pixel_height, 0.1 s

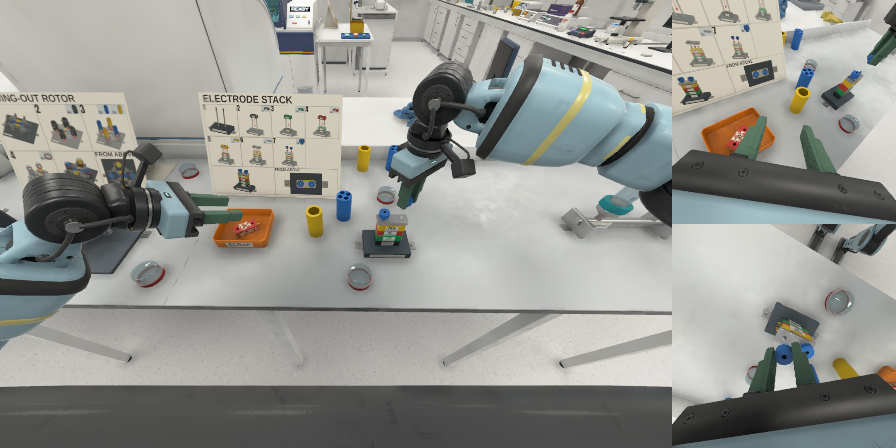R 155 328 358, 0 100 1, -79 0 -61, 22. L -218 320 323, 59 57 57, 70 0 -72, 48. Base. Head 0 49. Camera 500, 0 75 66, 100 0 0

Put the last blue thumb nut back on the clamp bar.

R406202162499500500478 L227207180
